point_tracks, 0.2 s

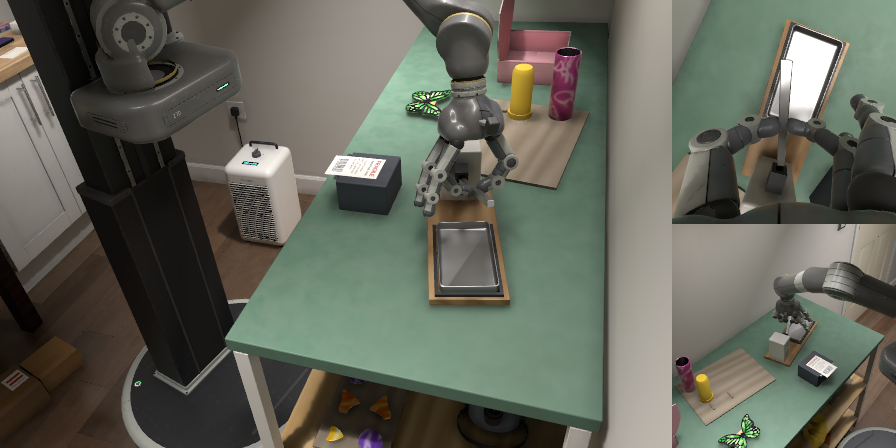R 253 -57 1081, 14 94 33, -98 17 -7, 6, tips 0 -16 157, 30 95 176, 0 13 160, -30 95 176. Base. Camera 750, -10 -79 -60
0: (470.1, 126.6, 1.042)
1: (481.0, 190.7, 1.082)
2: (467.3, 193.0, 1.080)
3: (0.000, -0.016, 0.157)
4: (0.030, 0.095, 0.176)
5: (0.000, 0.013, 0.160)
6: (-0.030, 0.095, 0.176)
base: (0.000, 0.000, 0.000)

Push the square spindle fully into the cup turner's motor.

0: (469.2, 125.7, 1.048)
1: (478.6, 190.0, 1.087)
2: (468.0, 191.8, 1.085)
3: (0.000, -0.007, 0.153)
5: (0.000, -0.001, 0.152)
6: (-0.030, 0.096, 0.175)
